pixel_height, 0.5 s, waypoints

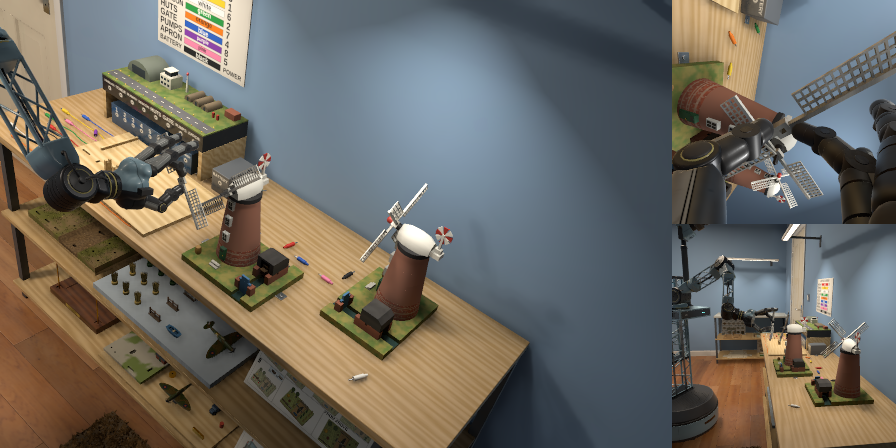R -231 851 1255, 65 27 71, 3 -94 34, 19, tips 0 -23 175, 30 97 176, 0 18 176, -30 95 176. Base. Camera 1106, 11 58 80, 98 -18 0

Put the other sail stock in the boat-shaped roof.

R205196253520512487485t500516494i500500500m500475489 B500500500
